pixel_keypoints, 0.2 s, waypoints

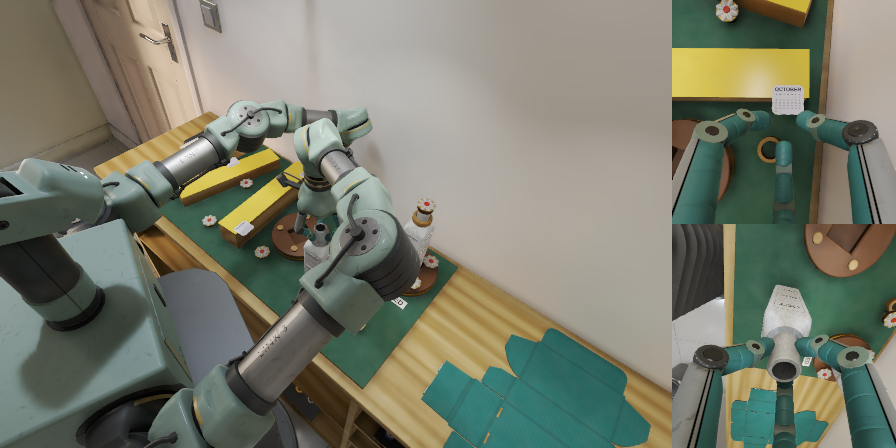R -35 19 844, -2 67 74, 85 -37 36, 23, tips 0 -19 146, 16 11 146, -17 11 146. L -57 -178 1164, -45 34 83, 15 -88 45, 29, tips 0 23 147, 19 -12 146, -20 -11 147. Base. Camera 898, 4 -66 -75

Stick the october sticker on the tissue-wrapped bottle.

R483454500478516503489509497t502518490i474486483m524486485 L497387515481408512479423516t500501500i501499500m500500500 B500499500
